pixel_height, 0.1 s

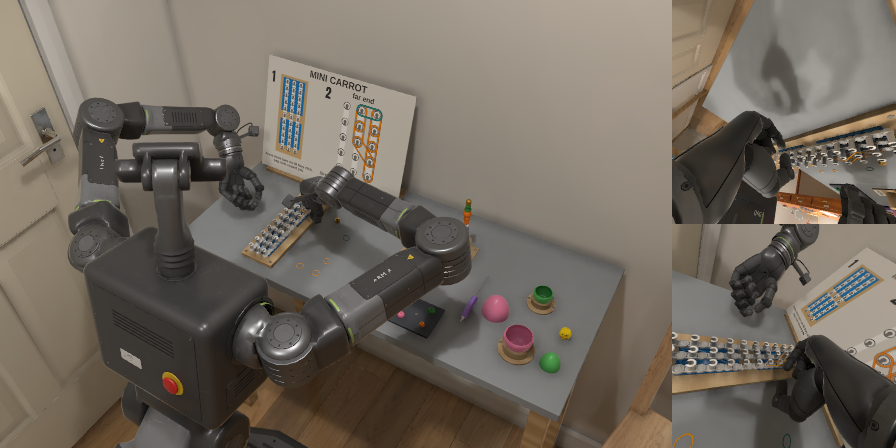R -119 1075 1181, -10 99 12, -37 -15 91, 7, tips 18 31 106, 18 63 108, 6 43 74, -10 40 66, -22 39 60. L -249 1072 1223, 65 28 -71, 51 -85 13, 1, tips 18 -35 106, 18 -59 108, 6 -43 74, -10 -40 66, -22 -39 59. Base. Camera 1132, -4 69 73, 100 5 0

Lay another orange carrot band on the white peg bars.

R311216059493519497499t500500500i500500500m500500500r500500500l500500500 L258202061500500500501t500500500i500500499m500499499r500500500l501500500
